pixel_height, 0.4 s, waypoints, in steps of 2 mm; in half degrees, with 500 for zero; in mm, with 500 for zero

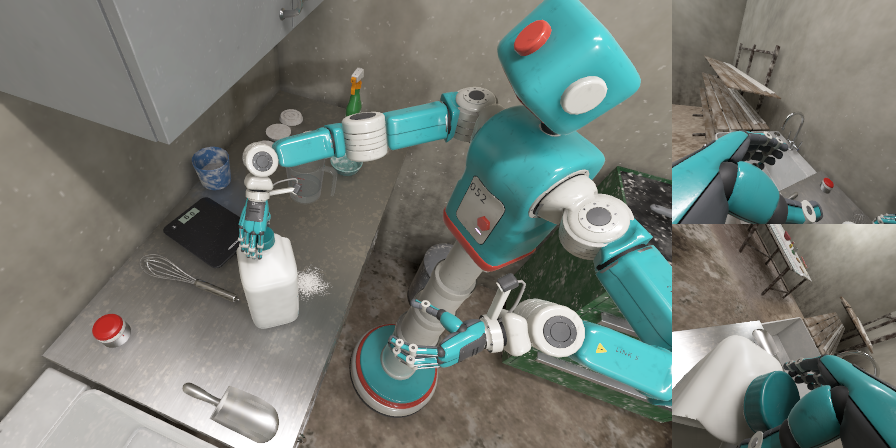R -108 586 409, 0 100 1, -11 1 -99, 63, tips 10 -8 81, 14 70 82, 2 70 83, -8 70 81, -18 67 68. L 117 415 171, -81 26 53, 55 0 84, 50, tips 10 -1 82, 14 -61 83, 2 -61 83, -8 -61 80, -18 -61 71. Camera 1748, 5 79 61, 100 -7 0

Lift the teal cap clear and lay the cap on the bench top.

R262238581500547501500t500499500i500500500l500500500 L406321667500500500499t500500500l500499499
